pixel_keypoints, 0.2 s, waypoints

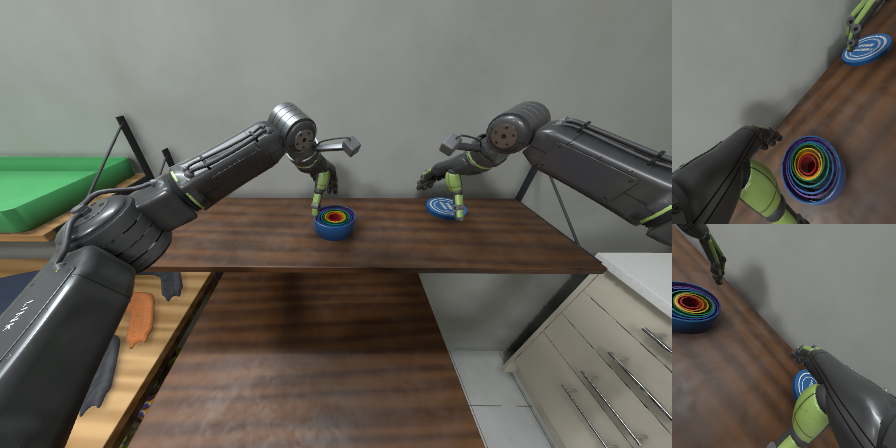R 249 -51 553, -2 82 57, -23 -56 80, 96, tips 15 -31 112, 21 124 112, 4 124 113, -13 125 110, -29 121 88. L -28 -58 574, 0 82 57, -30 55 -78, 96, tips 15 17 120, 21 -111 122, 4 -111 122, -13 -112 119, -28 -109 99. Base. Head 0 35. Camera 1443, 0 -82 -58

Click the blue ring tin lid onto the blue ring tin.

R615395513613484510590450512t500500500i500500500m500501500r500500500l500500499 L482394495476482493491450495t500500500i500500500m500500500r500500500 B500500500 E500501
